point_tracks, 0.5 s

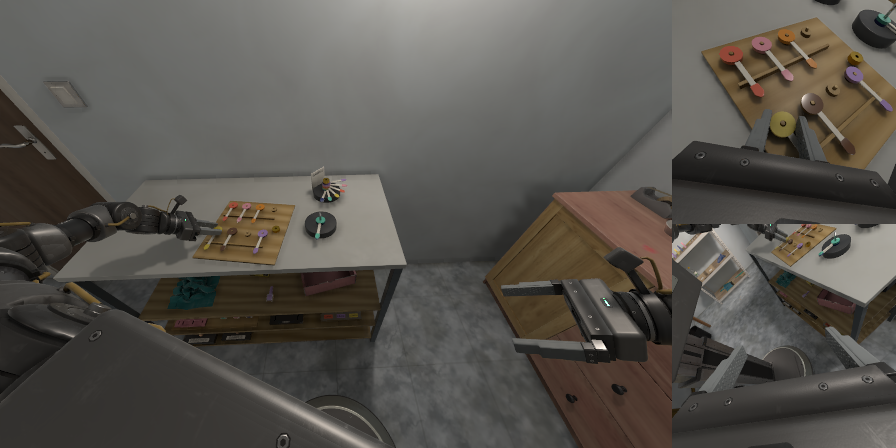R 307 155 383, -79 22 57, 43 -45 78, 110. L -442 17 822, 59 12 80, 62 56 -54, 34. Camera 629, 0 -70 -72
0: (621.4, 314.6, 0.315)
1: (523.4, 347.7, 0.332)
2: (508.2, 288.0, 0.433)
10: (176.8, 223.7, 0.726)
11: (217.0, 232.0, 0.807)
12: (212.2, 223.5, 0.836)

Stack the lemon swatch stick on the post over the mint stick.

0: (621.3, 314.6, 0.315)
1: (523.3, 347.7, 0.332)
2: (508.2, 288.0, 0.433)
10: (174.7, 219.9, 0.714)
11: (215.5, 228.3, 0.796)
12: (210.9, 220.4, 0.824)
